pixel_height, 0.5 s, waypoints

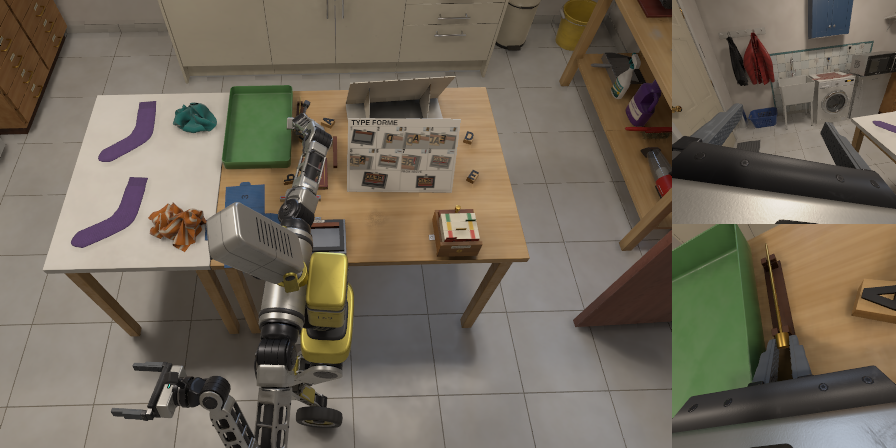R -166 1628 1505, -12 77 63, 99 14 2, 17. L -493 1204 290, -100 7 7, 9 33 94, 110. Base. Camera 1651, 0 85 53, 100 0 0

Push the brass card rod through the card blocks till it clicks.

R297118069500499500483
